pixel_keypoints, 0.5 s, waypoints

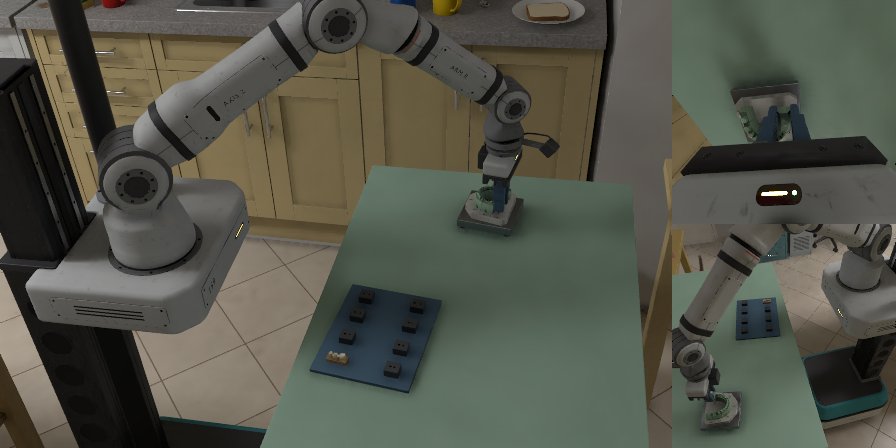R 322 -44 1530, 8 79 60, -42 57 -70, 17. Base. Camera 968, -8 -80 -60

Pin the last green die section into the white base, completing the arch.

R665396505664470501661477509 B500500500
